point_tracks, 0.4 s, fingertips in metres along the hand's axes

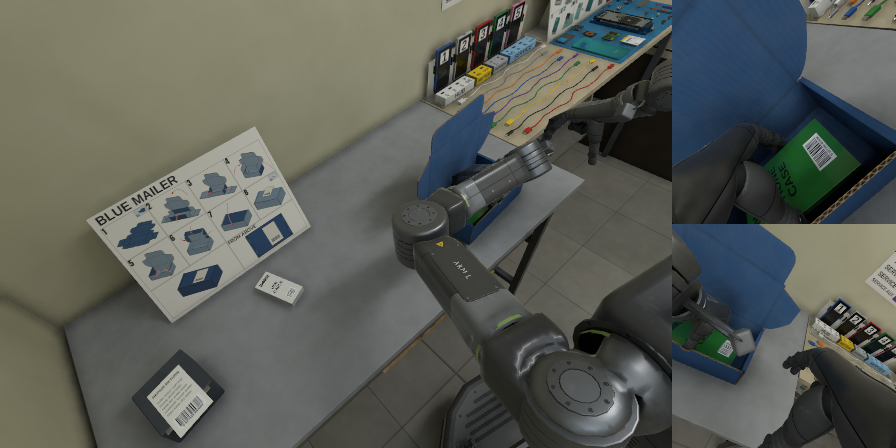R 546 -179 863, 5 66 75, -57 -60 56, 96, tips 15 -11 124, 24 104 125, 6 104 125, -10 40 66, -21 39 59. L 363 -67 965, 9 66 75, 57 58 -58, 96, tips 15 9 124, 24 -103 125, 7 -102 126, -10 -40 63, -21 -39 58. Base. Camera 1575, -14 -63 -76
0: (592.4, 100.3, 0.773)
1: (592.2, 159.1, 0.830)
2: (546.1, 135.2, 0.896)
3 thumb: (0.015, -0.011, 0.124)
4 index: (0.024, 0.104, 0.125)
5 middle: (0.006, 0.104, 0.125)
6 ring: (-0.010, 0.040, 0.066)
7 little: (-0.021, 0.039, 0.059)
10: (483.2, 161.6, 0.875)
11: (491.8, 209.9, 0.931)
12: (456.9, 185.9, 0.999)
13 thumb: (0.015, 0.009, 0.124)
14 index: (0.024, -0.103, 0.125)
15 middle: (0.007, -0.102, 0.126)
16 ring: (-0.010, -0.040, 0.063)
17 little: (-0.021, -0.039, 0.058)
base: (0.000, 0.000, 0.000)

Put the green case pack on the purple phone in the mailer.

0: (592.3, 100.3, 0.773)
1: (592.1, 159.1, 0.830)
2: (546.1, 135.2, 0.896)
3 thumb: (0.015, -0.011, 0.123)
7 little: (-0.022, 0.039, 0.060)
10: (486.6, 142.3, 0.825)
11: (495.5, 194.5, 0.881)
12: (458.4, 170.4, 0.949)
13 thumb: (0.015, 0.010, 0.124)
15 middle: (0.007, -0.103, 0.125)
16 ring: (-0.010, -0.040, 0.065)
17 little: (-0.021, -0.040, 0.058)
